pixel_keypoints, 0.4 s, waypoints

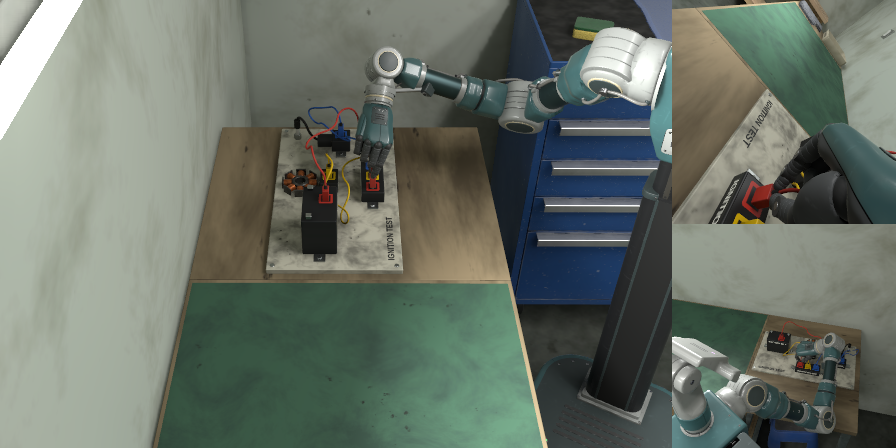R 79 -113 1707, -20 83 52, 3 54 -84, 0, tips 14 39 123, 16 56 125, 6 45 63, -10 42 56, -22 42 51. Base. Camera 1096, -1 -76 -65

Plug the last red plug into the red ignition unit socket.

R550352503537424504537431504t502508498i501492497m500500500r500500500l501498501 B500500500
